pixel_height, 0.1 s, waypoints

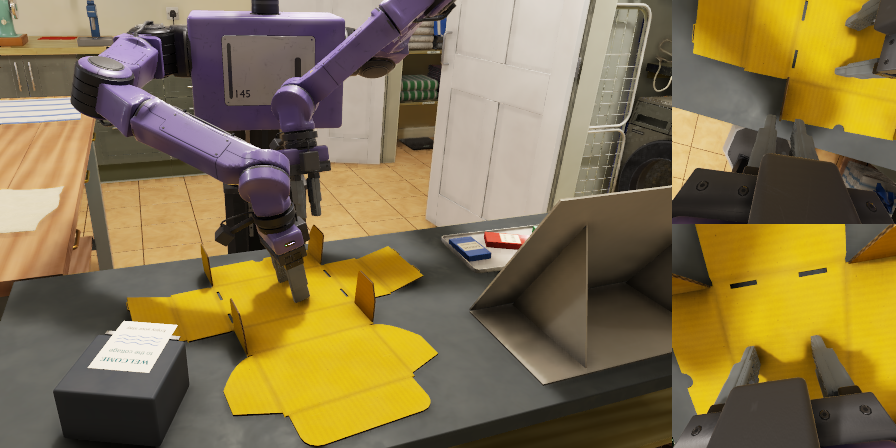R -62 503 836, 20 98 10, 45 0 -89, 62. L -41 430 989, 14 95 -28, -89 0 -45, 20. Base. Camera 521, 1 42 91, 100 -3 0

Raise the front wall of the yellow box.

R291290003501502499501 L308211090500500501499 B500500500
